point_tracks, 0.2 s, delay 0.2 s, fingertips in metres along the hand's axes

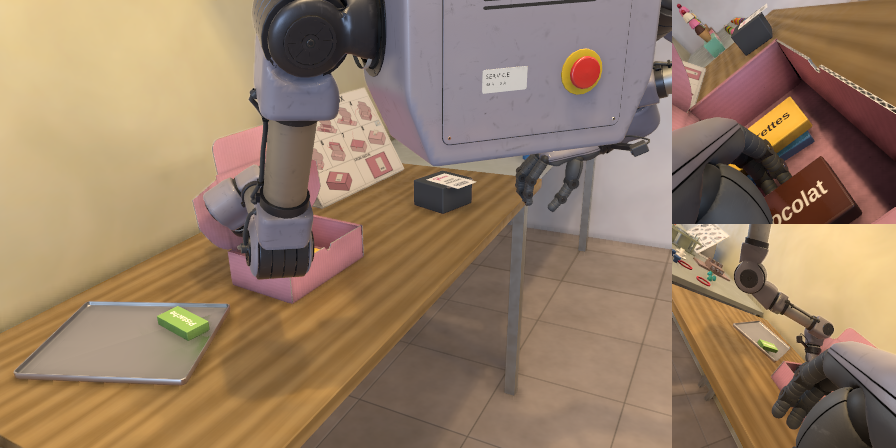R 379 -43 1138, -28 89 34, -96 -25 -15, 34, tips 15 22 125, 23 71 126, 5 71 125, -13 72 122, -33 72 109. L -127 106 1342, 6 93 37, -60 33 -73, 46, tips 16 -15 124, 23 -76 125, 5 -76 125, -12 -43 56, -28 -40 50. Base. Camera 1387, -6 -93 -37
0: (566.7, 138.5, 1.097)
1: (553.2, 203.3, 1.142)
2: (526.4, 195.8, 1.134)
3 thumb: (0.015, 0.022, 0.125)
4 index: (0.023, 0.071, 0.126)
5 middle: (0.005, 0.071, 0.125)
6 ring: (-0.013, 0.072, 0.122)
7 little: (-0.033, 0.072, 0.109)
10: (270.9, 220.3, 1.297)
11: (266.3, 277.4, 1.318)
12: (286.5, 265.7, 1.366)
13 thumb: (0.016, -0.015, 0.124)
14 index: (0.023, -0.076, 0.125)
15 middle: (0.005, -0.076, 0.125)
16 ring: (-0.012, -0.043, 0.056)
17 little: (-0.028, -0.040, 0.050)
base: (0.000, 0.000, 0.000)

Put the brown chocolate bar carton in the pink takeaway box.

0: (566.6, 138.5, 1.097)
1: (553.2, 203.3, 1.142)
2: (526.4, 195.8, 1.134)
3 thumb: (0.015, 0.021, 0.125)
4 index: (0.022, 0.072, 0.126)
7 little: (-0.034, 0.073, 0.110)
10: (270.9, 220.1, 1.297)
11: (265.6, 277.6, 1.316)
12: (287.0, 265.1, 1.367)
13 thumb: (0.015, -0.013, 0.124)
14 index: (0.023, -0.078, 0.125)
15 middle: (0.005, -0.078, 0.125)
17 little: (-0.027, -0.040, 0.051)
